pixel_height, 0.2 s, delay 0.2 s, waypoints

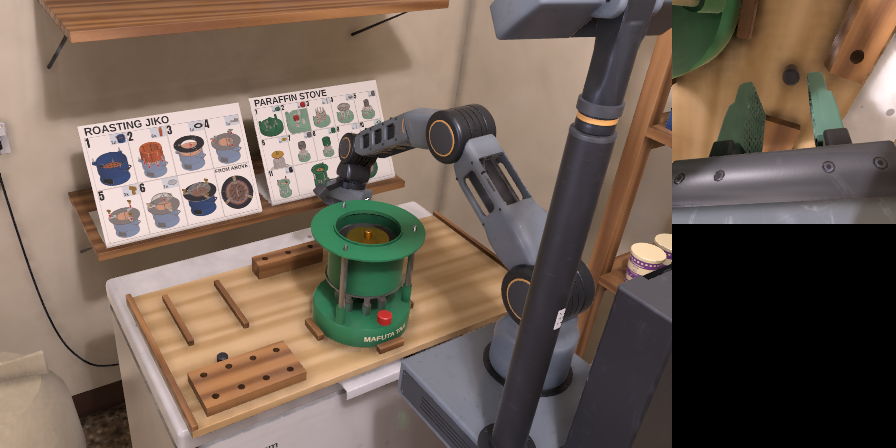R 52 792 1297, -16 95 -26, -85 0 53, 38. Base. Camera 925, 3 52 86, 100 -5 0

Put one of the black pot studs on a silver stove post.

R338246078500500500500 B500500500
